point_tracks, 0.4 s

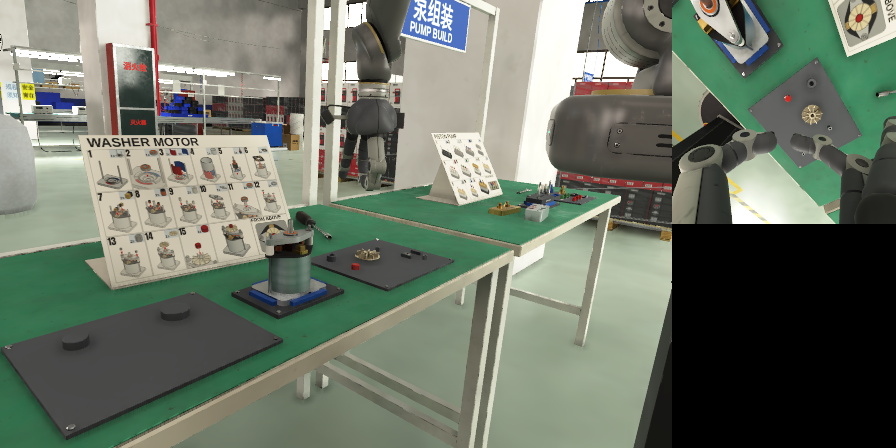R 64 -74 927, -4 97 23, -15 -23 96, 16, tips 0 -21 158, 30 125 157, 0 18 160, -30 125 157. Base. Camera 328, 5 -97 -24
0: (370.3, 126.5, 0.900)
1: (368.6, 188.0, 0.910)
2: (364.7, 185.3, 0.944)
3: (0.000, -0.021, 0.158)
4: (0.030, 0.125, 0.157)
5: (0.000, 0.018, 0.160)
6: (-0.030, 0.125, 0.157)
base: (0.000, 0.000, 0.000)

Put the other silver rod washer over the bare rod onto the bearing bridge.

0: (391.3, 130.8, 0.941)
1: (386.6, 189.4, 0.952)
2: (387.0, 186.9, 0.986)
4: (0.030, 0.124, 0.157)
